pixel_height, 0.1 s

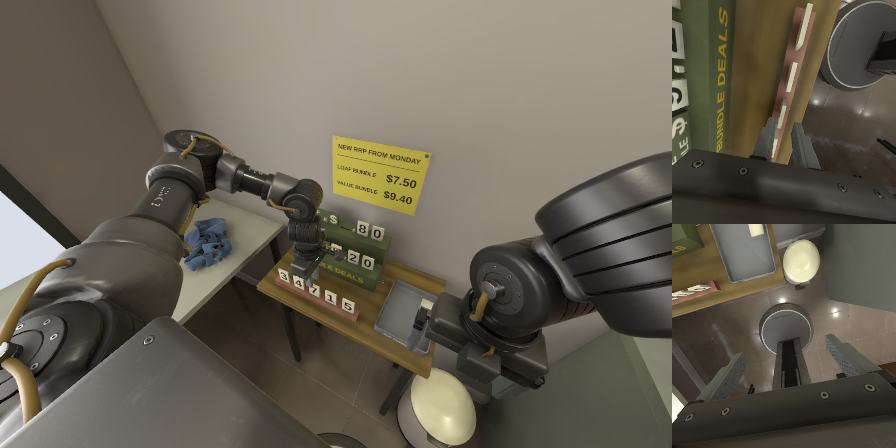R 174 373 119, 0 100 0, 87 0 -50, 110. L -72 572 412, 0 100 0, -46 0 -89, 22. Base. Camera 685, 0 65 76, 100 0 0

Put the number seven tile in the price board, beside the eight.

R452363312 L312279110 B500500500
